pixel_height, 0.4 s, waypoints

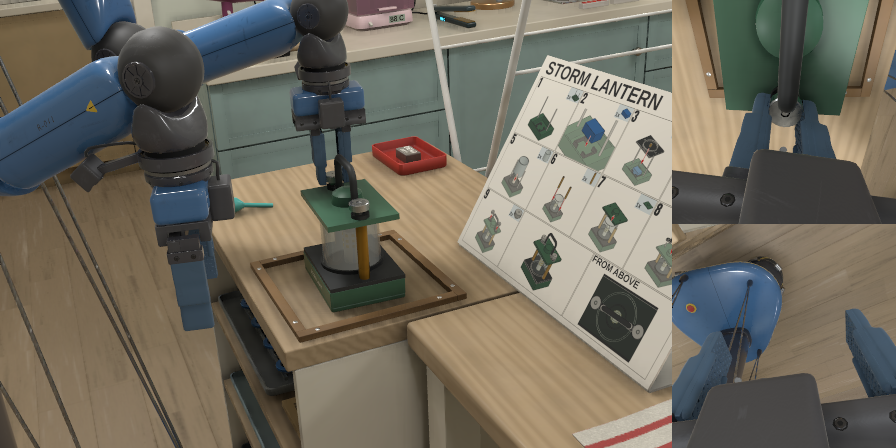R -166 379 720, 1 100 0, 10 0 -99, 94. L -35 395 1078, 0 100 0, -99 0 -16, 23. Base. Camera 539, -3 40 92, 100 8 0

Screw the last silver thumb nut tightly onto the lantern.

R200290160 L337172143500584500512 B500500500
